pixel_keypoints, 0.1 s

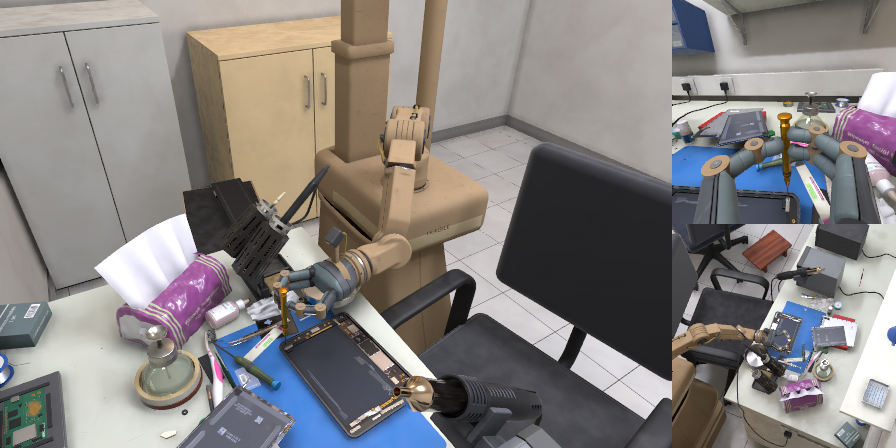R -78 120 699, -76 34 -55, -65 -42 64, 2, tips 0 -7 107, 10 9 110, -10 9 110. Camera 1337, 0 -83 -55

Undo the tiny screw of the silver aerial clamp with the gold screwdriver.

R516584481449626503445615502t500515483i500489495m500488494
